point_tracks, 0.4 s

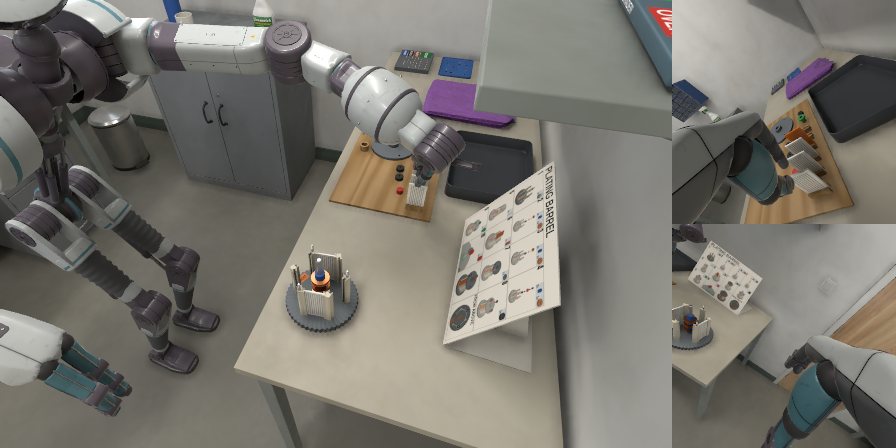R -352 205 505, 2 68 73, 96 19 -19, 119, tips 21 -14 152, 30 130 154, 6 130 155. L 233 -133 1067, -10 55 83, -11 83 -55, 4, tips 21 -40 153, 24 -75 155, 9 -55 93. Base. Camera 844, -2 -68 -73
0: (11.2, 336.0, 0.418)
1: (26.7, 364.5, 0.519)
2: (113.5, 392.4, 0.492)
3: (0.021, -0.014, 0.152)
4: (0.030, 0.130, 0.154)
5: (0.006, 0.130, 0.155)
10: (431.4, 144.8, 0.967)
11: (418.3, 178.8, 1.060)
12: (418.2, 172.2, 1.074)
13: (0.021, -0.040, 0.153)
14: (0.024, -0.075, 0.155)
15: (0.009, -0.055, 0.093)
base: (0.000, 0.000, 0.000)

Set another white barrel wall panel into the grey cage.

0: (10.9, 336.1, 0.417)
1: (26.5, 364.4, 0.519)
2: (113.4, 392.3, 0.492)
10: (432.4, 147.0, 0.981)
11: (419.4, 180.5, 1.074)
12: (418.8, 173.9, 1.087)
